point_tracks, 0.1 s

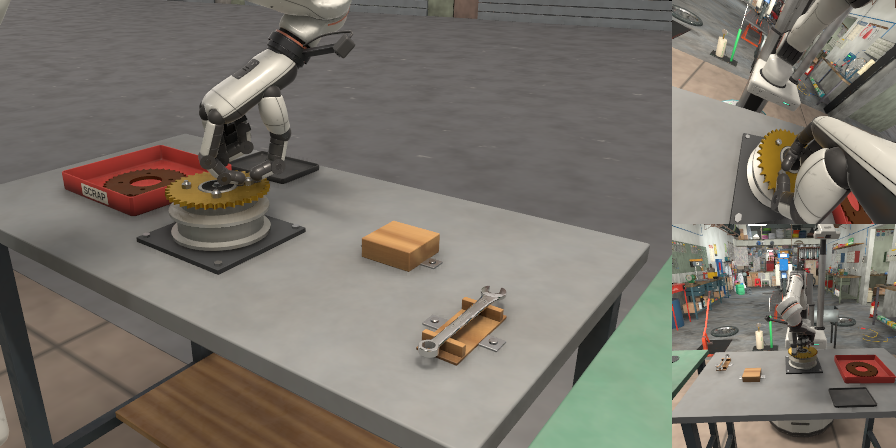R -132 -59 982, 1 92 39, -91 17 -37, 0, tips 24 52 154, 26 80 156, 9 64 89, -15 61 80, -31 59 72. Base. Camera 409, -1 -92 -39
0: (240.7, 102.9, 0.935)
1: (252.6, 182.2, 0.986)
2: (239.6, 184.2, 0.978)
3: (0.024, 0.052, 0.154)
4: (0.026, 0.080, 0.156)
5: (0.009, 0.064, 0.089)
6: (-0.015, 0.061, 0.080)
7: (-0.031, 0.059, 0.072)
base: (0.000, 0.000, 0.000)

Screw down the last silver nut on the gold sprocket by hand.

0: (240.9, 102.8, 0.935)
1: (252.7, 182.1, 0.986)
2: (239.7, 184.1, 0.978)
3: (0.024, 0.051, 0.154)
4: (0.026, 0.081, 0.156)
6: (-0.015, 0.062, 0.079)
7: (-0.030, 0.059, 0.073)
